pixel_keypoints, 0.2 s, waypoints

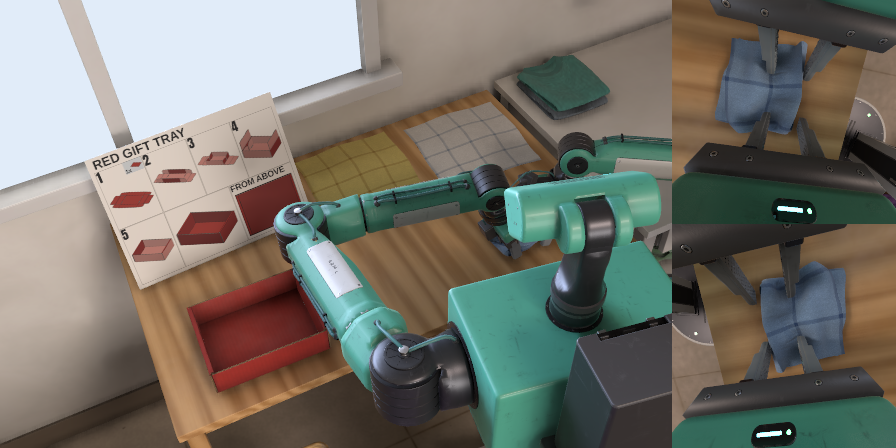R 441 19 1672, -19 75 63, -39 -64 66, 40. L 370 45 1648, 35 55 76, 40 64 -65, 40. Base. Camera 2040, -9 -68 -72

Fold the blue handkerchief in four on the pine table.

R720448501708525502694501500 L660483501678542502664517500 B500500500
